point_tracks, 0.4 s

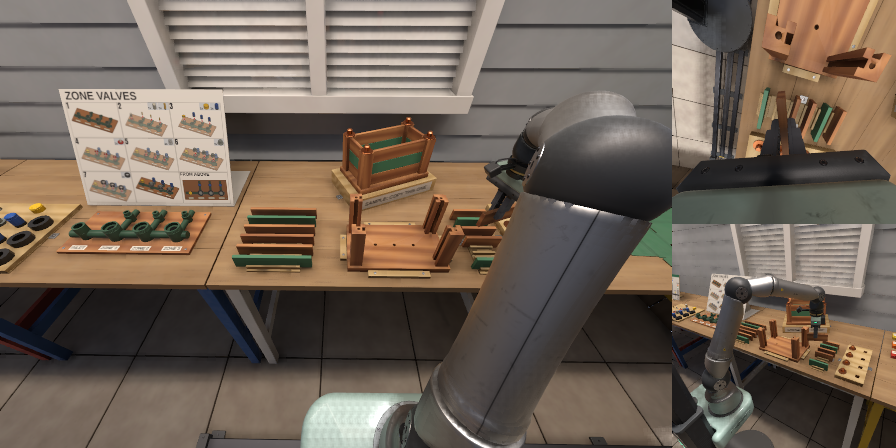R 418 -31 651, 0 70 71, -34 -67 66, 10. Base. Camera 1446, 0 -71 -71
0: (519.4, 172.2, 0.566)
1: (499.8, 215.0, 0.641)
2: (491.0, 207.7, 0.661)
base: (0.000, 0.000, 0.000)

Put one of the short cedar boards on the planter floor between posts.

0: (503.1, 160.1, 0.555)
1: (484.6, 203.4, 0.635)
2: (476.7, 200.1, 0.644)
